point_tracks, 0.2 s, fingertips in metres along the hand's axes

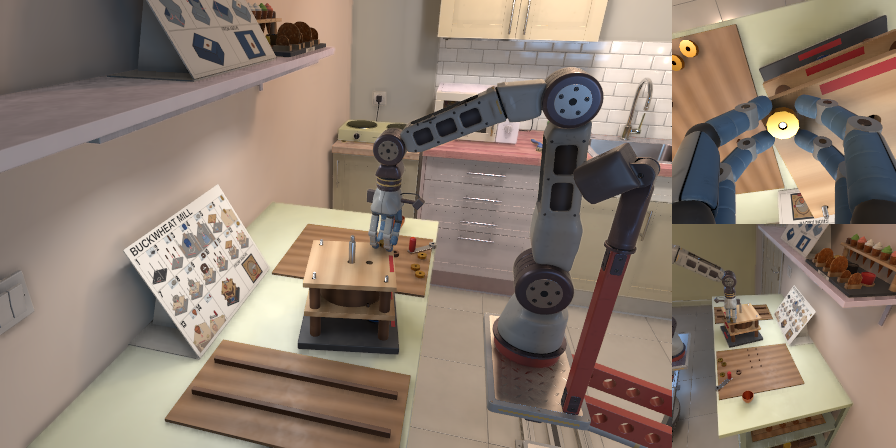R 126 46 1189, -2 90 43, -41 39 -83, 20, tips 18 -18 147, 18 18 147, -18 18 146, -18 -17 147. Base. Camera 746, 1 -90 -43
0: (387.0, 197.5, 1.137)
1: (386.5, 237.6, 1.205)
2: (381.4, 244.1, 1.172)
3 thumb: (0.018, -0.018, 0.147)
4 index: (0.018, 0.018, 0.147)
5 middle: (-0.018, 0.018, 0.146)
6 ring: (-0.018, -0.017, 0.147)
base: (0.000, 0.000, 0.000)

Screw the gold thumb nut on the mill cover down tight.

0: (387.0, 197.5, 1.137)
1: (382.3, 237.3, 1.206)
2: (385.8, 244.4, 1.171)
4 index: (0.018, 0.018, 0.146)
6 ring: (-0.018, -0.018, 0.146)
